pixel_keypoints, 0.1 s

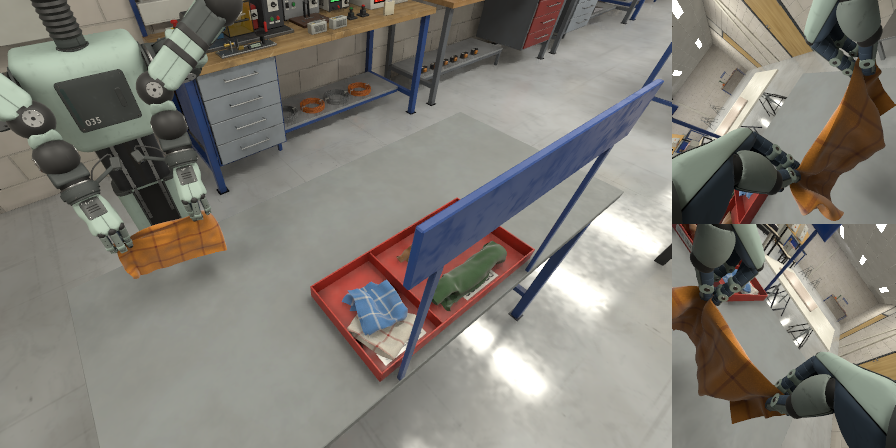R -446 42 724, 1 70 72, 70 51 -51, 0, tips 12 30 106, 18 42 106, 3 44 106, -11 39 102. L -320 -21 784, 1 70 72, -44 -64 63, 0, tips 13 -34 105, 20 -43 106, 6 -42 105, -11 -38 103. Base. Camera 770, -1 -69 -72

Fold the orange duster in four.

R260490536286545529288551534t504535483i498481491m501490495r500500499 L338447532355501528357509529t503472485i496517492m498509495r500500500 B500500500
